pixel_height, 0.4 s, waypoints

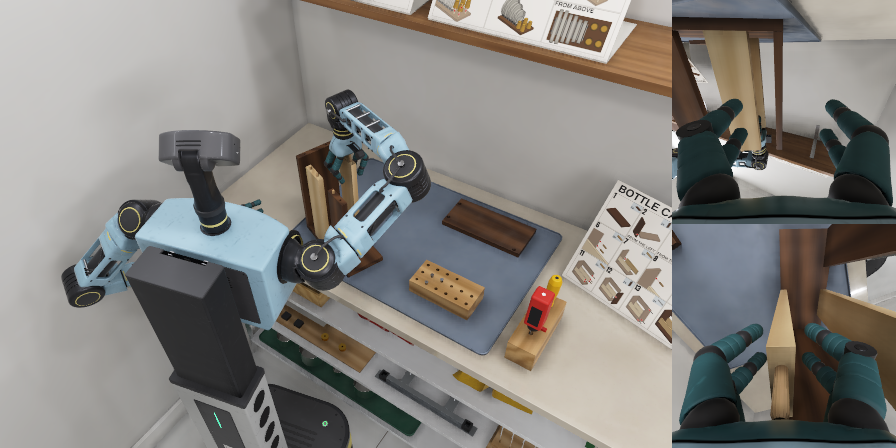R -50 1051 1258, 0 100 0, -86 0 -51, 42, tips 18 -29 131, 19 29 131, -19 29 131, -19 -29 131. L -300 1173 1219, 85 0 53, -53 0 85, 86, tips 19 51 131, 19 -51 131, -19 -51 131, -19 51 131. Base. Camera 1291, -6 71 71, 100 8 0

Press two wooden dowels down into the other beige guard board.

R349177224499499500499t500501500i500500500m500500500r500500500 L265216117500501501501t500500500i500500500m500499500r500500500 B500499500
